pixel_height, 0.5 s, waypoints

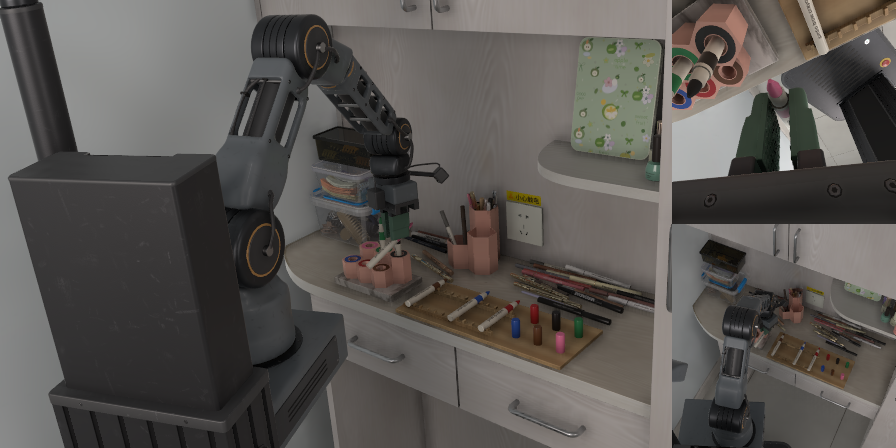R 47 624 1459, 0 100 -5, 48 -4 -88, 12. Base. Camera 776, -4 38 92, 99 11 0

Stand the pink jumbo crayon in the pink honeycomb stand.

R350205180521516464488 B500500500
